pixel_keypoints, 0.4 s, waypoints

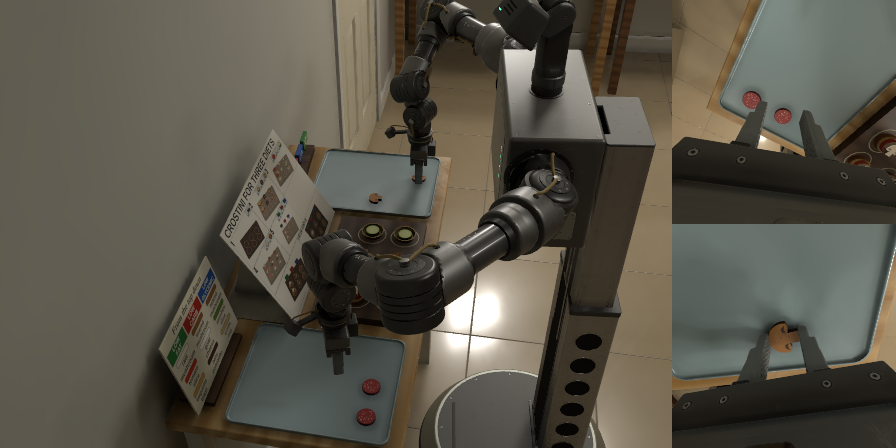R 238 -140 2190, 6 76 65, 12 -65 75, 36. L 2 273 1546, 5 76 65, -14 -64 76, 42. Base. Camera 1346, -5 -76 -65

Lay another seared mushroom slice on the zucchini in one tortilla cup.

R582372498581432500582416497 L498640499498683499502718500 B500500500
